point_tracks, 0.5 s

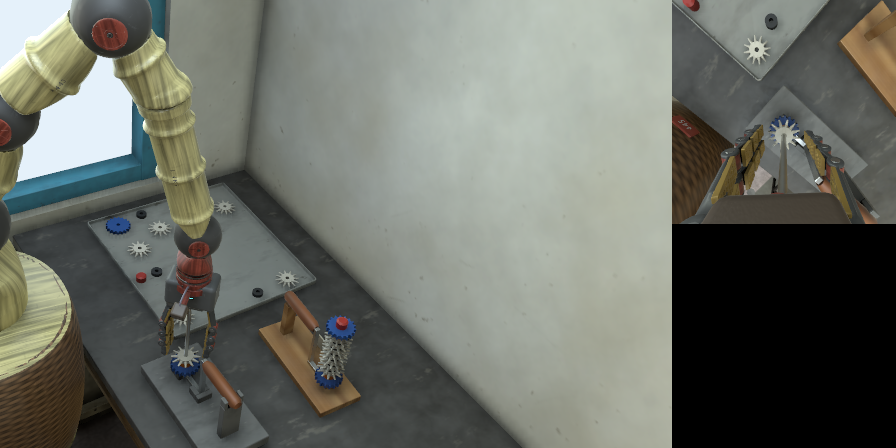R -286 231 1560, -18 77 61, 98 22 1, 65. Base. Camera 1295, 17 -77 -62
0: (190.7, 298.7, 1.486)
1: (164.9, 338.3, 1.559)
2: (207.8, 347.8, 1.560)
base: (0.000, 0.000, 0.000)

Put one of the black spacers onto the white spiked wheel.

0: (201.2, 263.8, 1.549)
1: (183.8, 304.6, 1.624)
2: (209.4, 311.7, 1.621)
